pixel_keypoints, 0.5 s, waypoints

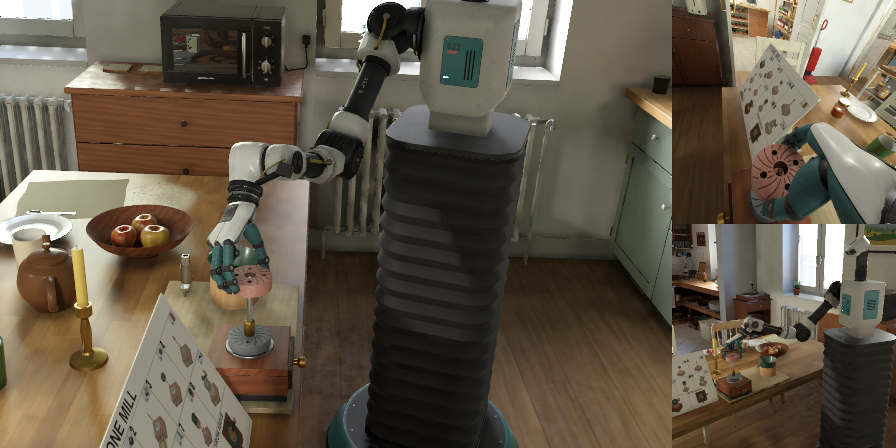R -159 97 1382, 28 95 17, -61 31 -73, 72, tips 14 3 125, 23 90 125, 6 90 125, -10 43 55, -22 42 51. Base. Camera 902, 4 -91 -41

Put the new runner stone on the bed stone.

R391534520425613516396637524t504543493i498478499m500479496r500500500l501500500 B500500500
